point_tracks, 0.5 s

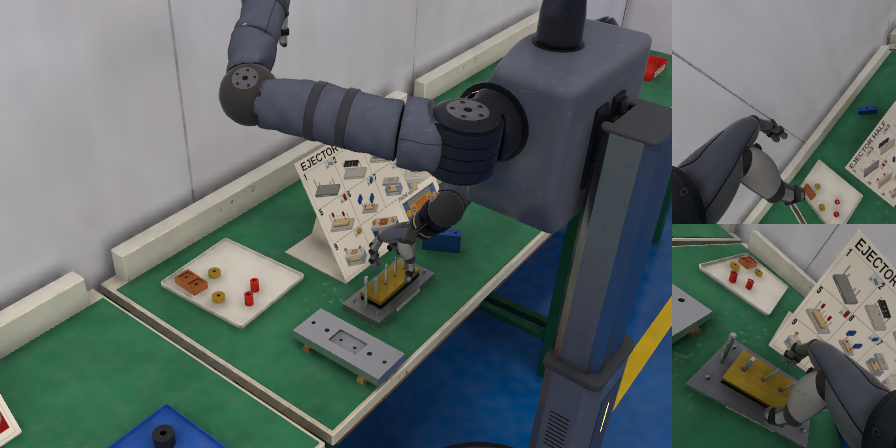R 124 101 1706, -4 84 54, -79 -36 50, 70, tips 15 4 124, 24 89 125, 6 89 125, -10 41 66, -21 39 60. L -125 -374 1493, -1 82 57, 51 49 -71, 78, tips 15 1 124, 24 -91 126, 6 -94 125, -10 -40 66, -22 -39 60. Base. Camera 1115, 0 -82 -57
0: (395.3, 223.0, 1.641)
1: (407.8, 276.3, 1.683)
2: (374.3, 260.4, 1.728)
3: (0.015, 0.004, 0.124)
4: (0.024, 0.089, 0.125)
5: (0.006, 0.089, 0.125)
6: (-0.010, 0.041, 0.066)
7: (-0.021, 0.039, 0.060)
10: (268.3, -31.7, 1.424)
11: (282.4, 38.9, 1.458)
12: (259.8, 22.9, 1.527)
13: (0.015, 0.001, 0.124)
14: (0.024, -0.091, 0.126)
15: (0.006, -0.094, 0.125)
16: (-0.010, -0.040, 0.066)
17: (-0.022, -0.039, 0.060)
base: (0.000, 0.000, 0.000)

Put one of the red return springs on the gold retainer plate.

0: (412.2, 182.8, 1.668)
1: (426.7, 234.3, 1.716)
2: (390.1, 223.1, 1.751)
5: (0.006, 0.090, 0.126)
6: (-0.010, 0.041, 0.065)
10: (273.8, 38.8, 1.449)
11: (283.2, 102.6, 1.497)
12: (269.0, 91.4, 1.538)
13: (0.015, -0.021, 0.124)
14: (0.024, -0.074, 0.126)
15: (0.006, -0.075, 0.125)
17: (-0.021, -0.039, 0.060)
